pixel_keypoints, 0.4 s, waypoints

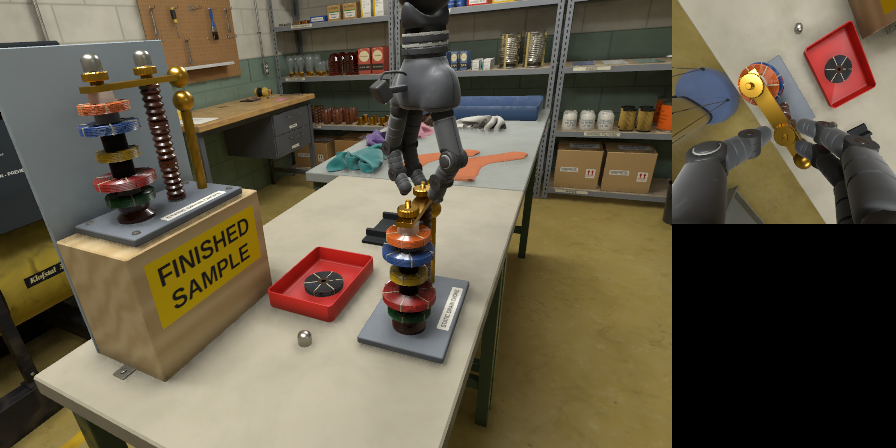R 131 -61 614, 8 91 41, -47 -33 82, 31, tips 0 -28 177, 15 25 178, -15 26 178. Base. Camera 1306, -8 -91 -41

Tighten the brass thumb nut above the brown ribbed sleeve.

R586314497594443506577434491t500508500i500496500m500495500 B500500500
